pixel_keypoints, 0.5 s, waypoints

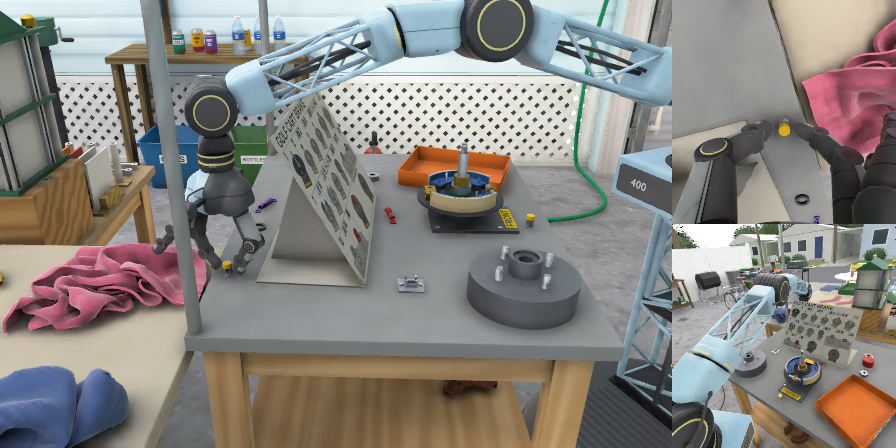R -194 64 1062, 1 90 44, -91 -18 38, 26, tips 0 -26 175, 30 124 157, 0 24 178, -30 124 157. Base. Camera 555, -1 -90 -44

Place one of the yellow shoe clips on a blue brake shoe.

R384460500399555502383549498t500507500i500500500m500493500r500499500 B500500500
